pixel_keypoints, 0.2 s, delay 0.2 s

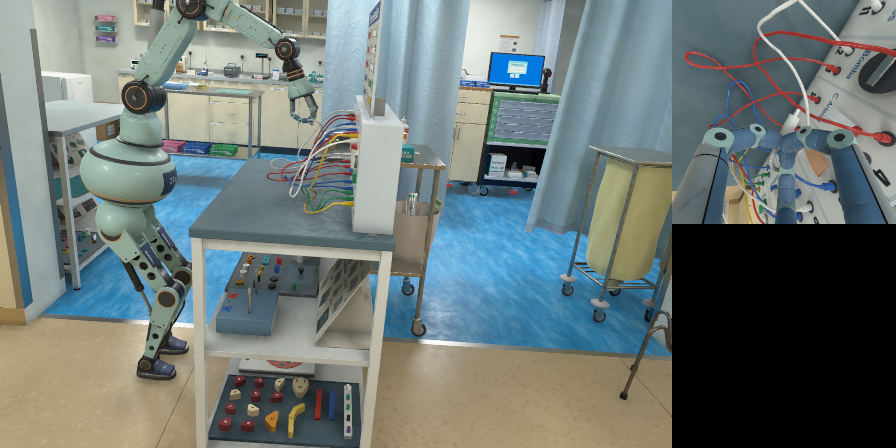R -89 -358 1778, 29 92 27, 95 -25 -18, 0, tips 0 -11 132, 4 1 130, -6 7 134. Base. Camera 1336, 7 -94 -33

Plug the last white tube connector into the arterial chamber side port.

R467293494480342498482341496t500510494i490496493m512489488 B500500500
